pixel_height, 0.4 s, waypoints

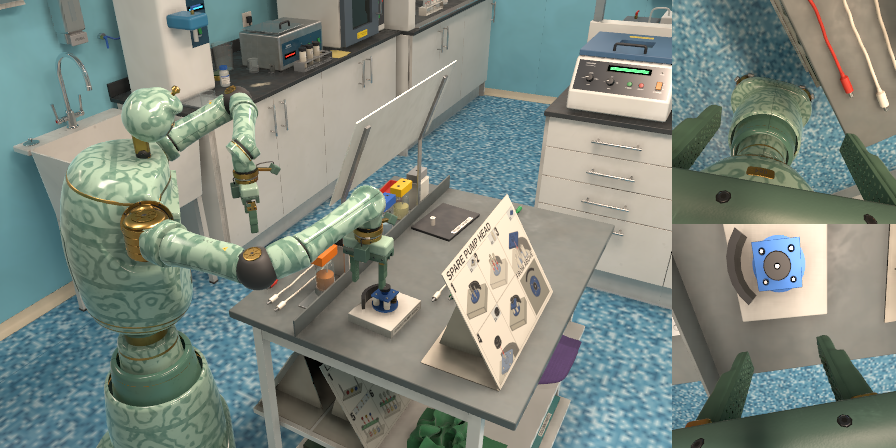R 43 875 1264, 0 100 0, 88 0 -48, 60. L -274 860 1564, 0 100 0, 26 0 -97, 110. Base. Camera 1030, -2 49 87, 100 4 0

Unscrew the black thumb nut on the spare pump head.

R378266156500586500500 L250218169500500500500 B500500500
